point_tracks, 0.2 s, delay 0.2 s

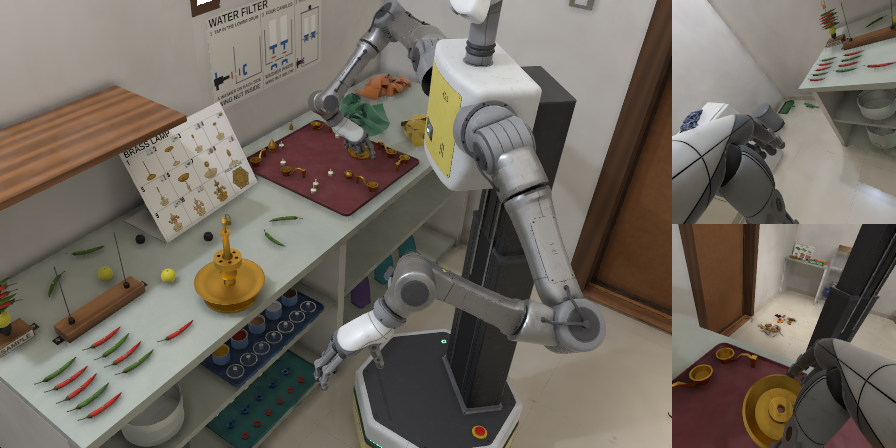R 85 -256 2183, 19 56 81, 80 39 -46, 63, tips 10 -2 134, 16 105 136, 7 48 68, -11 46 61. L 29 284 1235, -2 80 60, 95 -17 27, 104, tips 9 10 133, 25 -112 135, 7 -113 135, -11 -113 131. Base. Camera 1189, 2 -80 -60
0: (353.7, 126.1, 2.087)
1: (349.7, 145.7, 2.202)
2: (369.0, 153.7, 2.165)
3: (0.010, -0.002, 0.134)
4: (0.016, 0.105, 0.136)
5: (0.007, 0.048, 0.068)
6: (-0.011, 0.046, 0.061)
10: (352.1, 323.7, 1.164)
11: (378.7, 359.2, 1.252)
12: (319.8, 374.0, 1.218)
13: (0.009, 0.010, 0.133)
14: (0.025, -0.112, 0.135)
15: (0.007, -0.113, 0.135)
16: (-0.011, -0.113, 0.131)
base: (0.000, 0.000, 0.000)

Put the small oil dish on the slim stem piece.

0: (335.0, 122.4, 1.991)
1: (339.0, 144.4, 2.101)
2: (351.0, 153.2, 2.058)
3: (0.009, 0.007, 0.135)
4: (0.016, 0.096, 0.137)
5: (0.007, 0.049, 0.068)
10: (352.0, 323.8, 1.163)
11: (378.5, 359.3, 1.252)
12: (319.7, 374.1, 1.218)
